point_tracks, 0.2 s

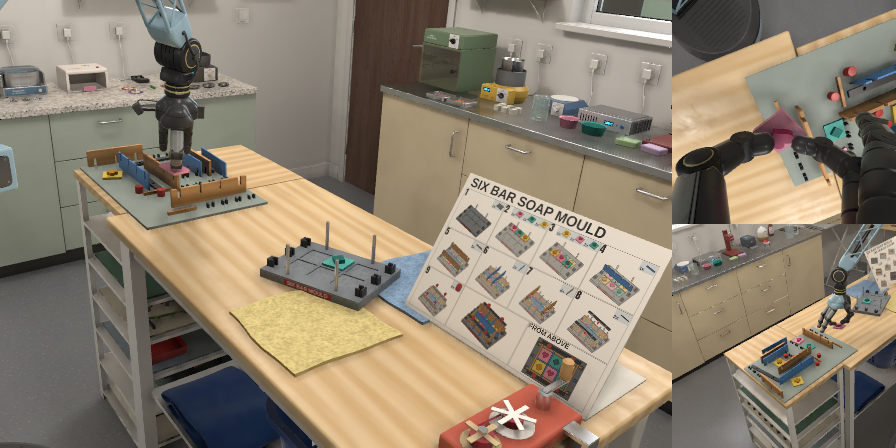R -403 -156 1618, -14 87 48, -22 -50 84, 20, tips 0 -24 158, 30 101 174, 0 19 160, -30 95 176. Camera 681, 5 -91 -40
0: (175.7, 115.6, 1.560)
1: (174.8, 164.1, 1.601)
2: (174.6, 157.5, 1.634)
3: (0.000, -0.024, 0.158)
4: (0.030, 0.101, 0.174)
5: (0.000, 0.019, 0.160)
6: (-0.030, 0.095, 0.176)

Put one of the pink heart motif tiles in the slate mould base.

0: (193.4, 120.0, 1.531)
1: (193.8, 168.5, 1.577)
2: (193.4, 164.3, 1.598)
3: (0.000, -0.016, 0.155)
4: (0.030, 0.098, 0.175)
5: (0.000, 0.007, 0.154)
